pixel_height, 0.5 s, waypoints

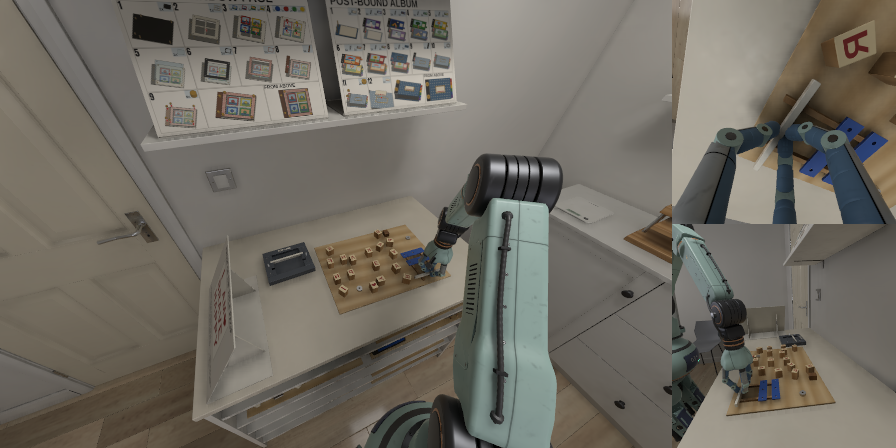R 359 693 529, 0 100 0, -33 -1 94, 5, tips 0 -14 146, 7 6 144, -7 6 145. Base. Camera 722, 0 65 76, 100 0 0

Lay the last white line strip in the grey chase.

R430268037500499500495t500508496i497494498m504493497 B500500500
